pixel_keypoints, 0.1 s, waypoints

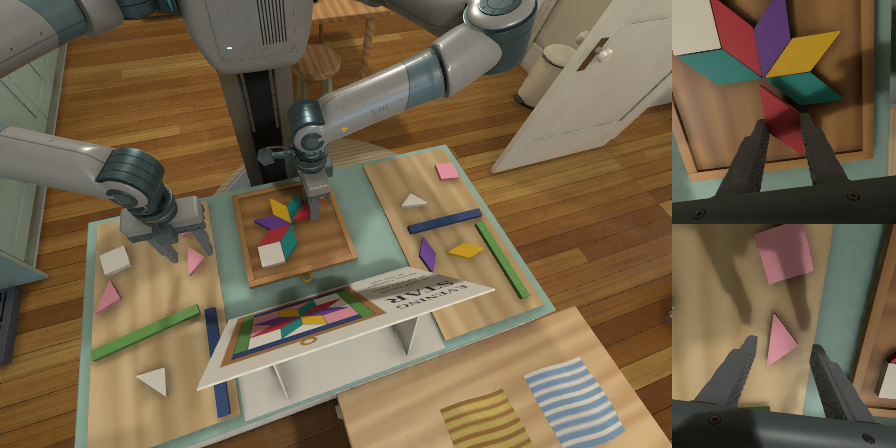R -317 62 696, -5 51 86, 96 -21 18, 62. L -60 -40 777, -5 50 86, -31 -83 47, 36. Base. Camera 701, 5 -50 -86

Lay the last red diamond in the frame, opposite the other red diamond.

R336503511340548511373538507 L474431510473465506477488512 B500500500
